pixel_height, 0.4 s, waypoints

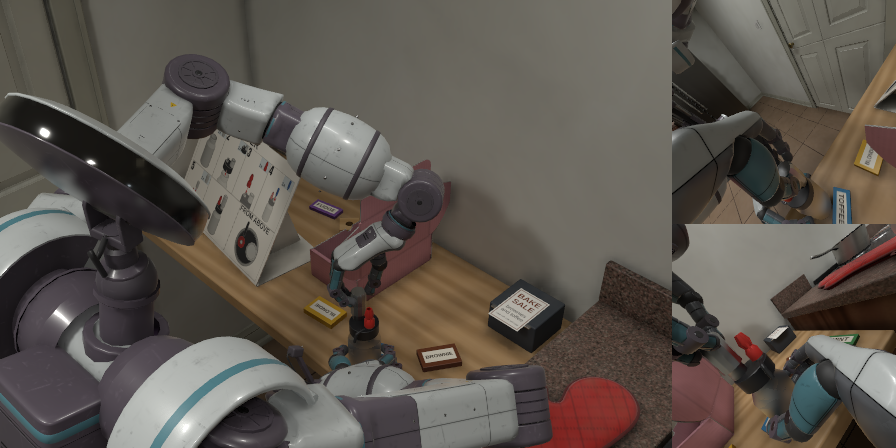R 18 1230 1182, 10 38 92, 99 0 -11, 64, tips 22 14 153, 30 98 155, 6 98 154. L 7 1083 1203, 0 100 1, 96 0 29, 25, tips 29 -34 154, 35 -81 155, 8 -77 154. Base. Camera 1299, -2 60 80, 100 3 0

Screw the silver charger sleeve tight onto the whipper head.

R364352068500500500520t500491500i500512500m500513500 L357278251500499500523t491512499i499490499m501487500 B500500500
